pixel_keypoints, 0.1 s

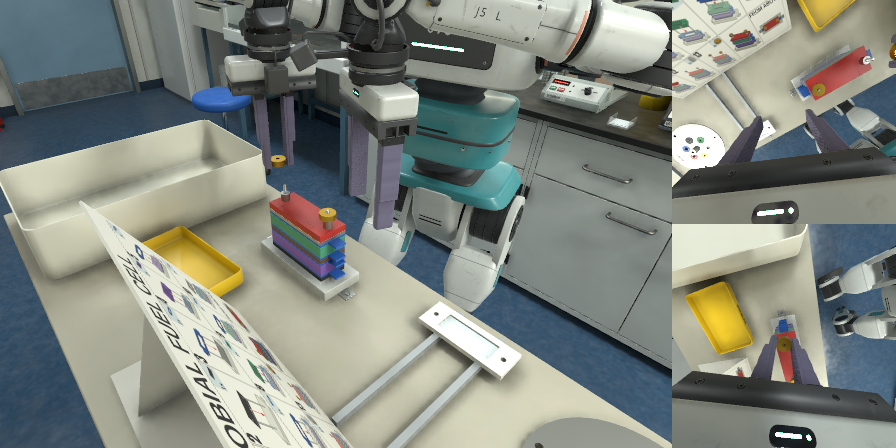R -99 -112 719, 0 83 56, 94 -19 29, 26. L 46 -30 580, 0 83 56, -32 -53 79, 80. Base. Camera 499, 1 -83 -56

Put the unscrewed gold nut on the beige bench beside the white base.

R422285538418390539437387531 L513330555501429545520477555 B500500500
